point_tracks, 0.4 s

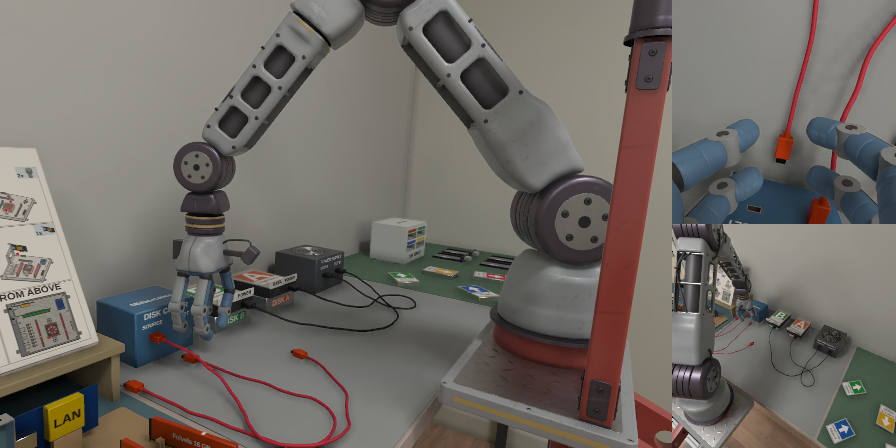R -211 161 730, -5 99 15, -23 13 -96, 30, tips 18 -23 146, 18 23 146, -18 23 146, -18 -23 146. Base. Camera 346, 6 -99 -15
0: (204.0, 250.2, 0.712)
1: (210.9, 318.2, 0.754)
2: (195.0, 329.0, 0.706)
3: (0.018, -0.023, 0.146)
4: (0.018, 0.023, 0.146)
5: (-0.018, 0.023, 0.146)
6: (-0.018, -0.023, 0.146)
base: (0.000, 0.000, 0.000)

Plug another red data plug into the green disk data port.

0: (203.4, 254.0, 0.713)
1: (210.2, 321.9, 0.754)
2: (194.7, 332.6, 0.707)
4: (0.018, 0.022, 0.146)
5: (-0.018, 0.022, 0.146)
6: (-0.018, -0.022, 0.146)
